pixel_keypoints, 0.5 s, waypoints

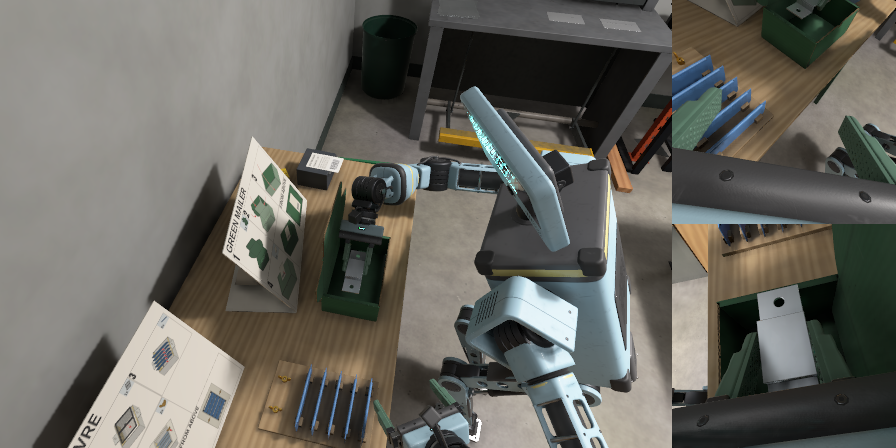R 50 116 1050, -17 98 2, -98 -18 12, 43. L 137 334 773, -30 -27 92, 94 -24 24, 110. Base. Camera 1833, 2 -65 -76

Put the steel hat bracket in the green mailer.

R525518548527584549507579547 L603828500 B500500500
